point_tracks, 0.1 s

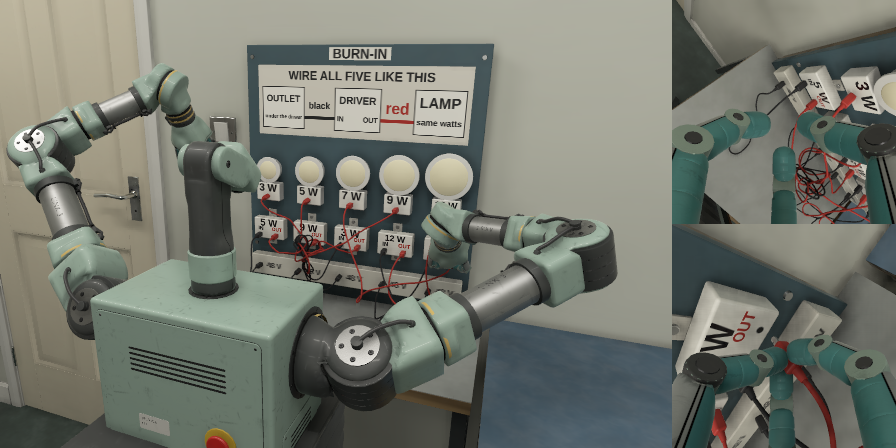R 279 94 1160, 25 39 88, -23 91 -34, 4, tips 0 -6 142, 12 4 145, -11 4 145. L -321 -138 1192, 17 66 73, 29 -74 60, 23, tips 0 20 146, 17 -10 146, -16 -9 146. Base. Camera 583, 2 -96 -28
0: (447.6, 244.1, 1.054)
1: (450.5, 256.9, 1.164)
2: (449.1, 266.2, 1.156)
3: (0.000, -0.006, 0.142)
4: (0.012, 0.004, 0.145)
5: (-0.011, 0.004, 0.145)
10: (187.5, 129.3, 1.104)
11: (210.2, 162.2, 1.205)
12: (202.5, 173.7, 1.179)
13: (0.000, 0.020, 0.146)
14: (0.017, -0.010, 0.146)
15: (-0.016, -0.009, 0.146)
base: (0.000, 0.000, 0.000)

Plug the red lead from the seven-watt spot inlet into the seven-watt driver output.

0: (446.6, 243.9, 1.055)
1: (449.6, 256.3, 1.166)
2: (448.1, 266.1, 1.157)
3: (0.000, 0.006, 0.136)
4: (-0.010, -0.006, 0.130)
5: (0.012, -0.007, 0.130)
10: (187.5, 129.2, 1.104)
11: (210.3, 162.1, 1.204)
12: (202.5, 173.7, 1.179)
13: (0.000, 0.019, 0.146)
14: (0.017, -0.010, 0.147)
